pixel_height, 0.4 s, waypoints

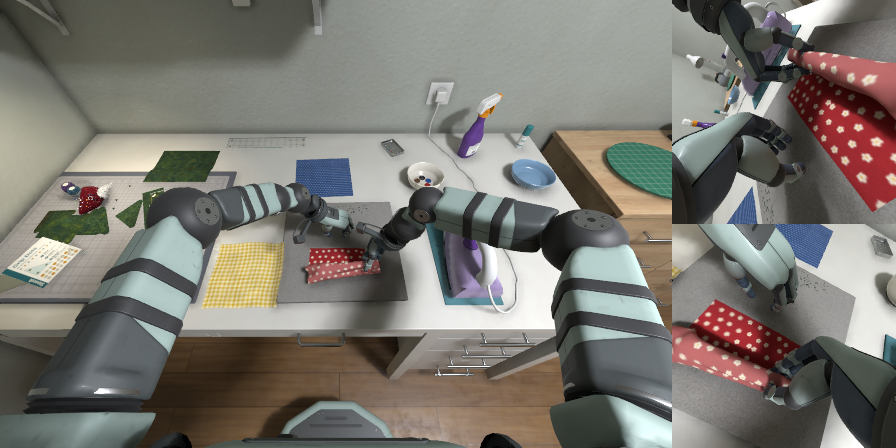R 79 646 372, -40 82 -41, 11 49 87, 13, tips 10 19 105, 18 44 106, 3 43 106, -11 39 103. L 3 653 470, 0 99 16, -100 1 -6, 30, tips 13 -18 104, 18 -60 105, 3 -61 105, -11 -62 102. Base. Head 0 52. Camera 816, 0 79 61, 100 0 0

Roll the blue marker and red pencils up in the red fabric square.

R365260169487501502488t504520495i499489496m501495497r500501500 L336233162500500500501t500500500i500500500m500500500r500500500 B500500500
